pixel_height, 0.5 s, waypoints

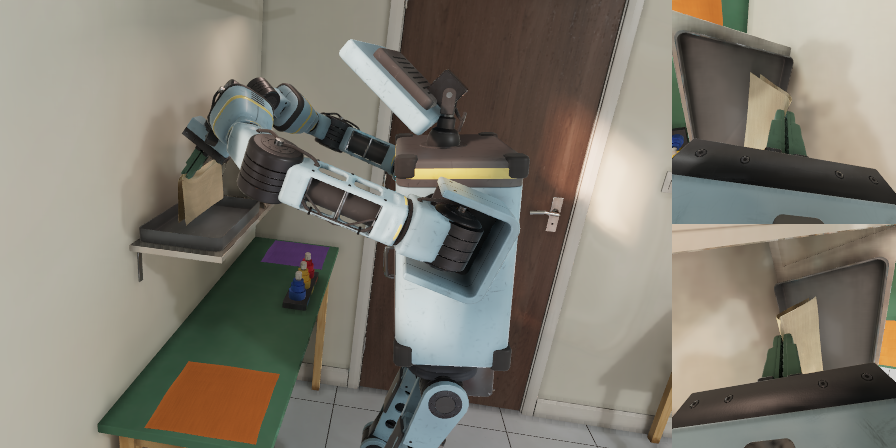R -293 281 1285, -55 83 8, 82 55 -11, 2. L -321 281 1101, -55 84 7, -83 -55 11, 2. Base. Camera 804, 3 33 95, 100 -9 0

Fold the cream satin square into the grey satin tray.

R206157517500500499498 L175172516501500500499 B500500500
